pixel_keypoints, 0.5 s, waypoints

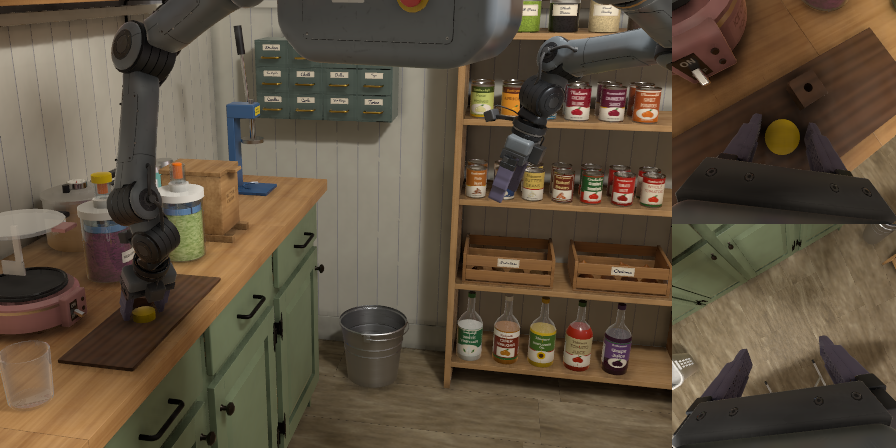R 353 -72 1529, -26 87 42, 49 -26 83, 94. L -395 171 1486, -30 68 67, 81 -18 55, 61. Base. Camera 657, -1 -95 -31

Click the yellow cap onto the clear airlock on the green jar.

L314567500320619495295628505 B500500500
